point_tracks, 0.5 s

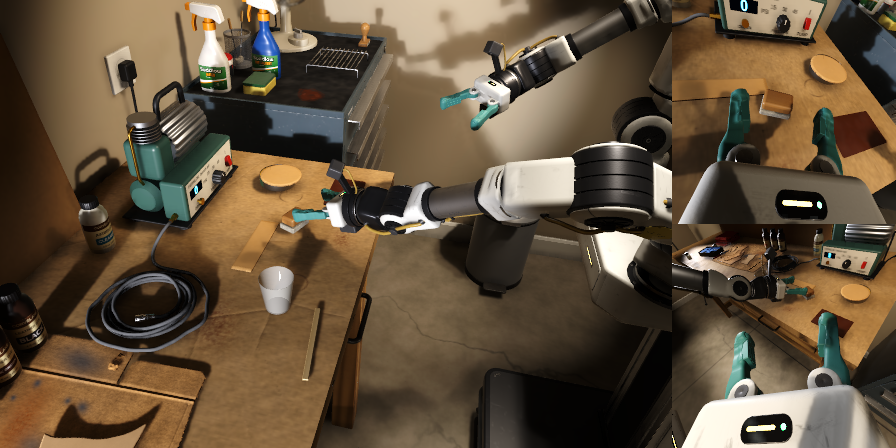R 237 -212 978, -83 51 -23, -53 -58 62, 72. L -42 -36 960, -77 -6 63, 58 -47 67, 72. Camera 1500, 2 -81 -59
0: (507.3, 83.3, 1.006)
1: (476.7, 122.5, 0.949)
2: (443.8, 100.8, 1.006)
10: (364.8, 206.6, 0.884)
11: (327.3, 193.4, 0.990)
12: (297.0, 215.2, 0.929)

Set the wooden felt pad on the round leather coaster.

0: (507.1, 83.4, 1.006)
1: (476.6, 122.6, 0.950)
2: (443.6, 100.8, 1.006)
10: (345.4, 216.8, 0.917)
11: (312.4, 202.5, 1.025)
12: (281.5, 223.7, 0.965)
